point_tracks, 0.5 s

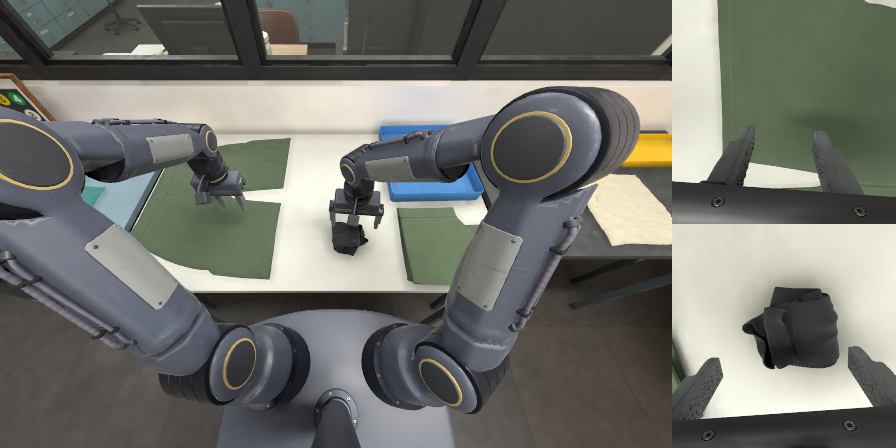R 53 -4 687, 1 53 85, -100 -7 5, 110. L -292 -51 681, 0 53 85, -100 -1 0, 50. Base. Head 0 58. Camera 1474, 0 -53 -85
0: (356.7, 195.4, 0.585)
1: (376.6, 223.3, 0.683)
2: (331.0, 219.9, 0.690)
10: (214.1, 175.4, 0.580)
11: (219.6, 204.9, 0.681)
12: (244.3, 205.0, 0.681)
base: (0.000, 0.000, 0.000)
head: (-0.001, 1.011)

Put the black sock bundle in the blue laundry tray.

0: (351.5, 203.1, 0.609)
1: (371.4, 229.4, 0.707)
2: (327.5, 225.8, 0.714)
10: (214.0, 175.4, 0.580)
11: (219.6, 204.9, 0.681)
12: (244.3, 205.0, 0.681)
head: (-0.002, 1.011)
